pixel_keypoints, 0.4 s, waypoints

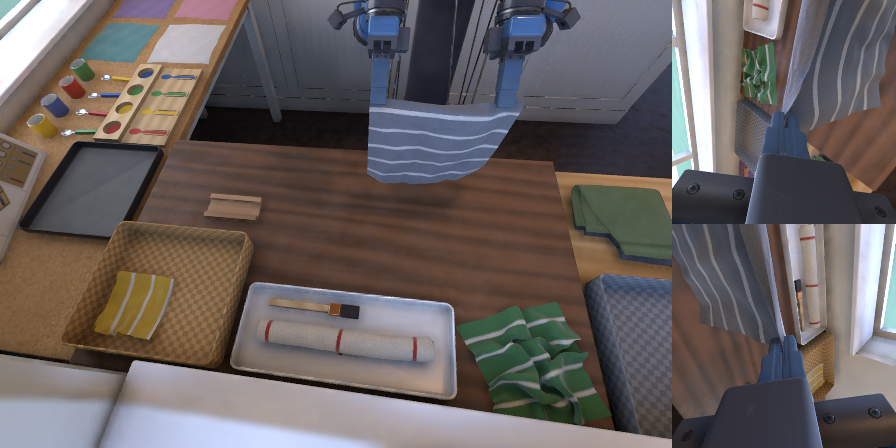R 79 -235 613, -4 95 31, -12 30 -95, 3. L 302 -221 588, -2 95 31, 12 -31 94, 3. Base. Camera 1540, -6 -49 -87

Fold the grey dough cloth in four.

R546203500541312496541311504 L679202500665317496668316504 B500500500
